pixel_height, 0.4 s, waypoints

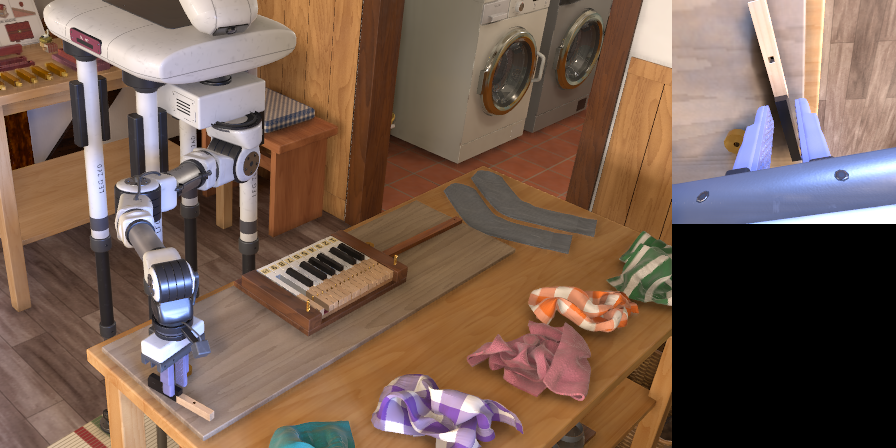R -221 994 1120, 0 100 0, -55 0 -83, 22. Base. Camera 1043, 3 50 87, 100 -7 0

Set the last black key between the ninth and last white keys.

R174385043500500500485 B500500500
